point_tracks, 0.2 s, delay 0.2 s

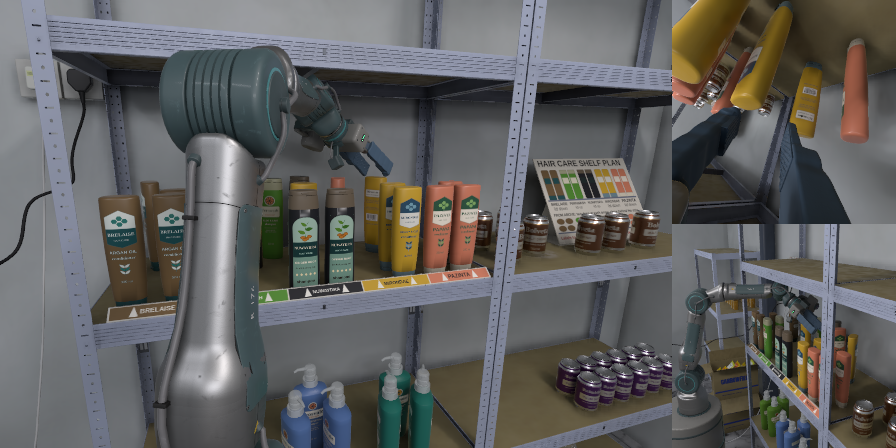R 75 -138 918, 51 42 75, -78 -13 61, 53. Base. Camera 1333, 1 -98 -22
0: (341.0, 138.5, 0.828)
1: (377.7, 167.9, 0.895)
2: (353.2, 166.6, 0.940)
base: (0.000, 0.000, 0.000)

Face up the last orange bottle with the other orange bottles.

0: (330.9, 137.7, 0.842)
1: (359.0, 166.4, 0.932)
2: (332.2, 165.6, 0.959)
